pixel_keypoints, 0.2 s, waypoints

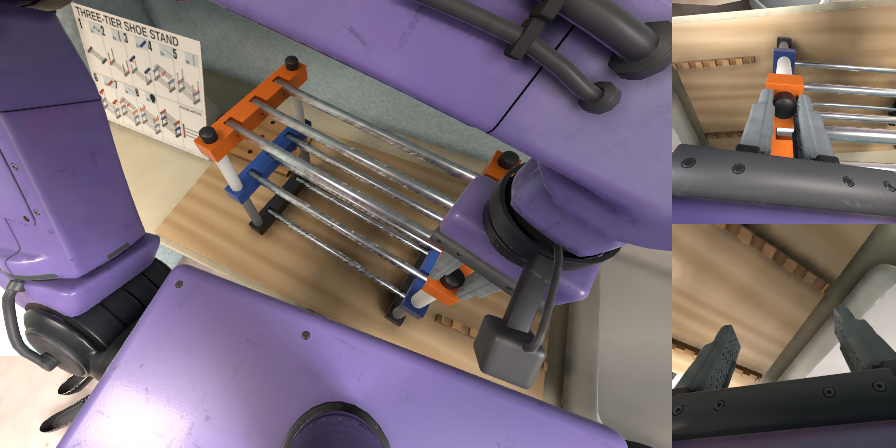R 461 16 503, 0 44 90, 96 -26 12, 94. L 131 57 290, 0 44 90, -77 -57 28, 23. Base. Head 20 64. Camera 633, 0 -44 -90

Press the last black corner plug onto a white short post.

R804460504714523501764499503 L678512553606569522621585545 B500500500
